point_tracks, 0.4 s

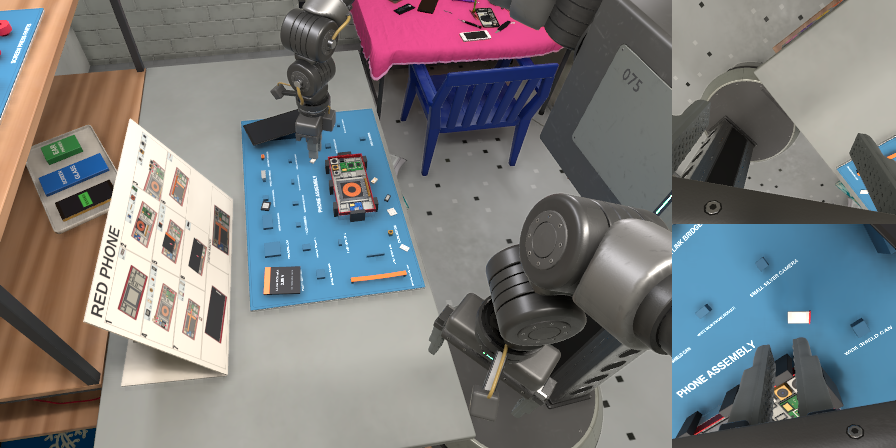R -48 -170 1092, 0 60 80, 25 -77 58, 16. L 177 188 598, -1 60 80, -76 -53 39, 110. Base. Camera 836, 0 -60 -80
0: (312.2, 107.2, 0.996)
1: (311.9, 154.3, 1.081)
2: (316.3, 143.5, 1.102)
10: (503.7, 333.8, 0.502)
11: (432.6, 341.3, 0.623)
12: (523.3, 408.6, 0.573)
base: (0.000, 0.000, 0.000)

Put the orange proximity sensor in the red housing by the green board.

0: (271.6, 103.0, 1.006)
1: (270.0, 147.2, 1.097)
2: (284.2, 141.8, 1.108)
10: (502.8, 333.9, 0.502)
11: (432.0, 341.3, 0.624)
12: (522.6, 408.6, 0.573)
